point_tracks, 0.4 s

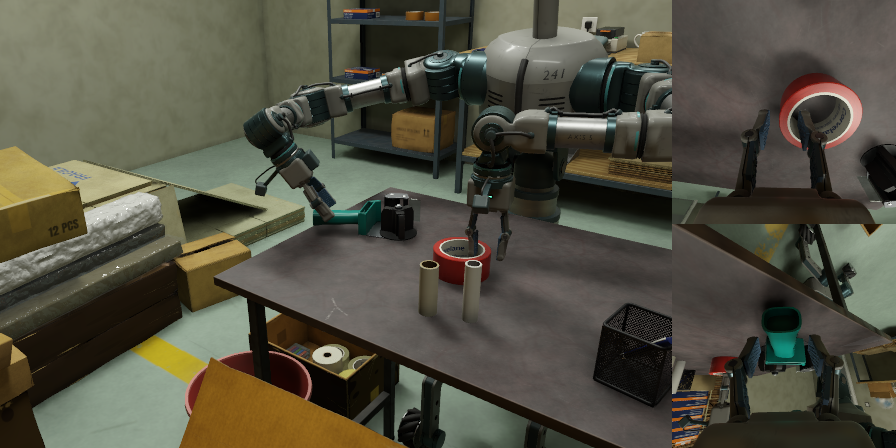R -17 -34 1254, 60 74 30, 4 -41 91, 62. L 271 45 1037, 5 92 39, -90 -13 42, 37. Base. Camera 1273, -3 -92 -39
0: (292.7, 164.6, 1.218)
1: (326.1, 214.7, 1.216)
2: (328.2, 200.2, 1.291)
10: (490.3, 184.6, 0.990)
11: (470.5, 245.5, 1.049)
12: (502.4, 250.3, 1.025)
base: (0.000, 0.000, 0.000)

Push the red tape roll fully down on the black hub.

0: (302.4, 177.2, 1.228)
1: (335.5, 226.6, 1.228)
2: (337.0, 212.3, 1.299)
10: (489.5, 198.7, 1.000)
11: (470.4, 258.3, 1.059)
12: (500.3, 263.2, 1.036)
